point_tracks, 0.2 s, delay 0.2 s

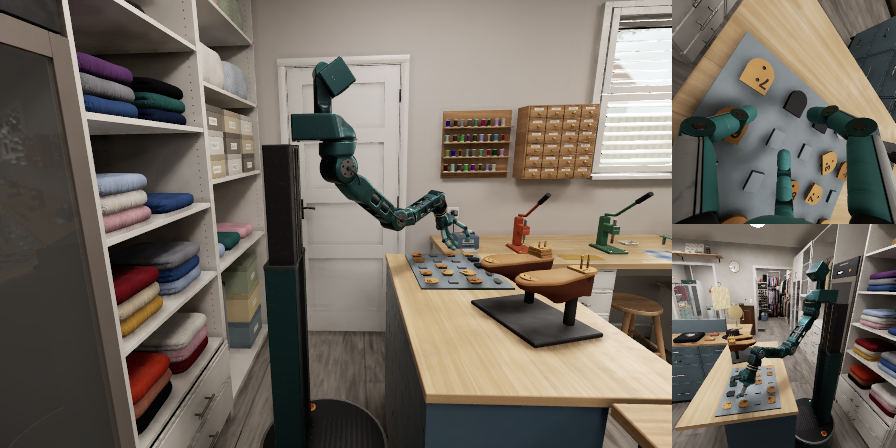R 561 88 1580, 52 85 -7, -2 -7 -100, 68, tips 0 -45 153, 34 20 153, -37 21 152. Base. Camera 1433, -2 -98 -21
0: (443.5, 219.9, 1.589)
1: (454.5, 242.4, 1.624)
2: (461.0, 242.1, 1.536)
3: (0.000, -0.045, 0.153)
4: (0.034, 0.020, 0.153)
5: (-0.037, 0.021, 0.152)
base: (0.000, 0.000, 0.000)

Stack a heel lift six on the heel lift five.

0: (438.9, 221.2, 1.629)
1: (449.4, 243.0, 1.667)
2: (456.3, 242.7, 1.580)
3: (0.000, -0.044, 0.153)
4: (0.034, 0.019, 0.152)
